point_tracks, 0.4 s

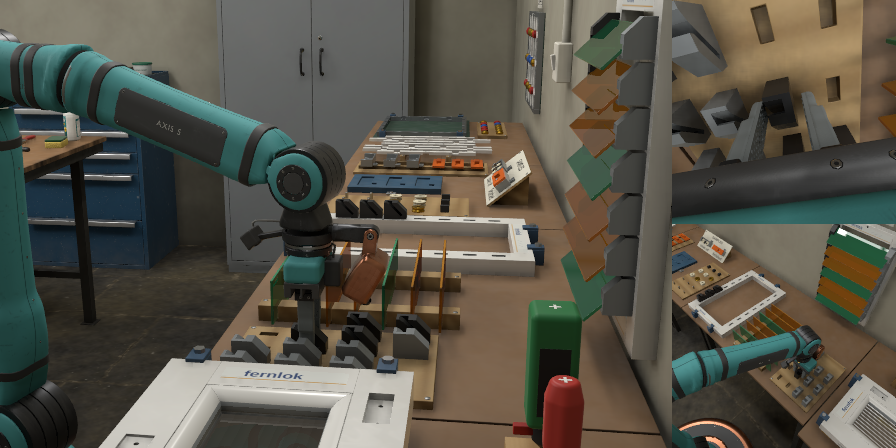R -36 153 1162, 1 97 26, 15 -26 95, 36. Base. Camera 483, -1 -97 -26
0: (307.6, 250.7, 1.130)
1: (305.3, 341.8, 1.135)
2: (312.5, 326.3, 1.188)
base: (0.000, 0.000, 0.000)

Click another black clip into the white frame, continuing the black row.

0: (307.8, 247.1, 1.129)
1: (307.9, 333.2, 1.151)
2: (310.5, 327.8, 1.170)
